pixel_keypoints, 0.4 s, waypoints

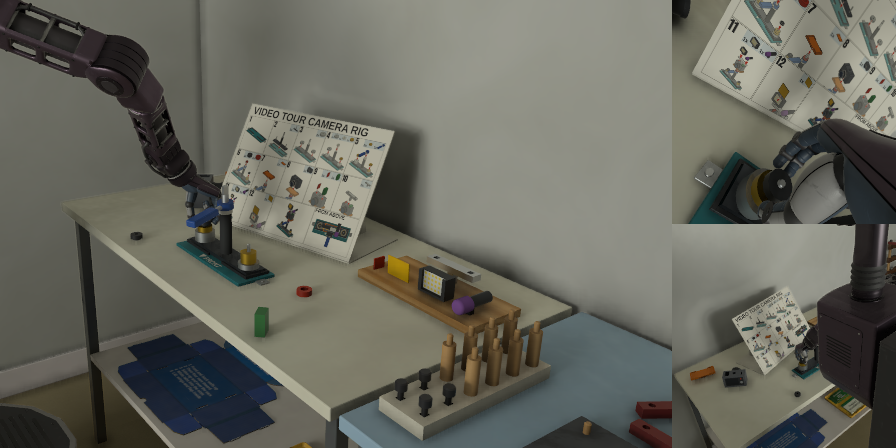R -293 -9 1669, -4 94 33, 85 -14 51, 32, tips 13 17 104, 20 61 105, 5 61 105, -8 34 55, -18 33 49. Base. Camera 636, 3 -94 -34

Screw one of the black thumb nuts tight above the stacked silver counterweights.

R368415499363495499376489501t500506500i500493500m500495500r500500501l500500500 B500500500
